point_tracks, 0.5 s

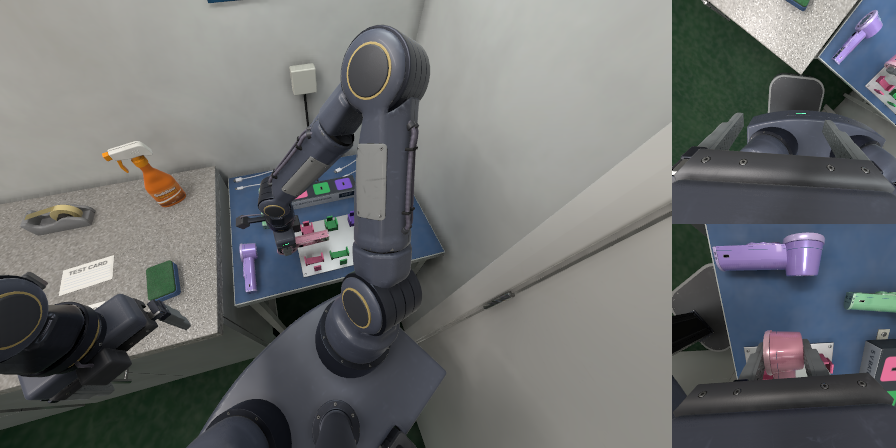R -144 56 730, -7 51 86, -30 -83 47, 45. L -287 193 383, 0 54 84, 69 -61 39, 110. Base. Head -45 58. Camera 736, 0 -53 -85
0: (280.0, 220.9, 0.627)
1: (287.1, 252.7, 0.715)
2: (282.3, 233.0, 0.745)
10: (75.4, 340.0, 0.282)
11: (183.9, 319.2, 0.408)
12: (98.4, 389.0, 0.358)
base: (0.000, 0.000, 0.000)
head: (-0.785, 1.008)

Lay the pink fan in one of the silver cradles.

0: (289.7, 223.8, 0.617)
1: (302.5, 250.7, 0.713)
2: (286.4, 241.4, 0.726)
10: (75.5, 339.9, 0.282)
11: (183.9, 319.3, 0.408)
12: (98.3, 389.0, 0.358)
head: (-0.783, 1.006)
